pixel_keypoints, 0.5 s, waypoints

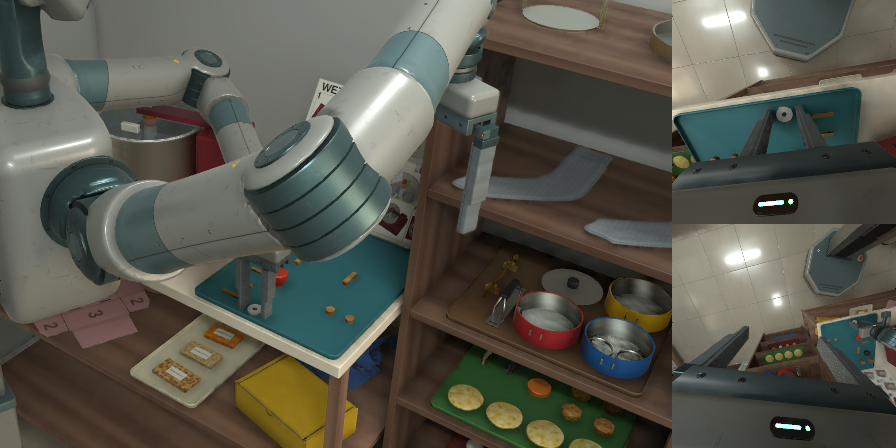R 118 -35 1040, -7 84 53, -60 -46 66, 128. L -157 159 1598, -7 84 53, -84 -34 43, 44. Base. Camera 1012, 7 -84 -53

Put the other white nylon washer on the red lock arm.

R604328500 L420538497412608493426619501 B500500500
